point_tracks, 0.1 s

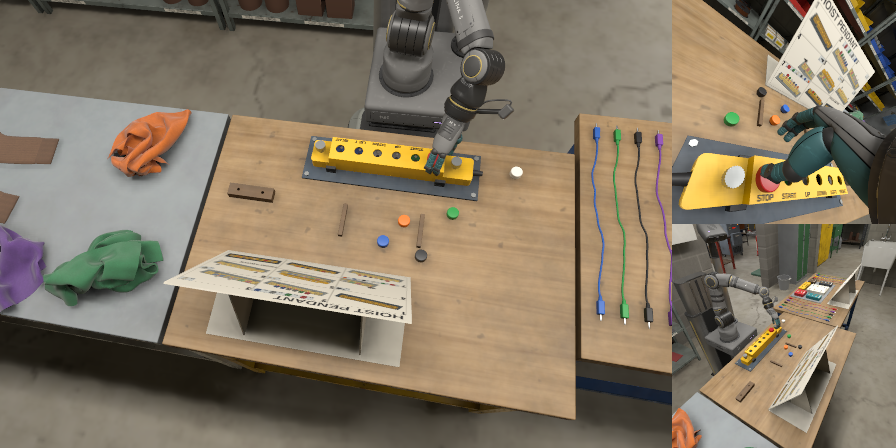R 231 -137 1042, 8 39 92, -65 72 -25, 45, tips 13 10 105, 20 68 105, 6 68 105. Base. Camera 1035, -7 -38 -92
0: (448.9, 128.4, 0.932)
1: (450.2, 149.5, 1.050)
2: (432.4, 170.2, 1.034)
3: (0.013, 0.010, 0.105)
4: (0.020, 0.068, 0.105)
5: (0.006, 0.068, 0.105)
base: (0.000, 0.000, 0.000)

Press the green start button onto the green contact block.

0: (463.3, 161.2, 0.919)
1: (462.4, 178.4, 1.037)
2: (444.5, 199.9, 1.021)
base: (0.000, 0.000, 0.001)
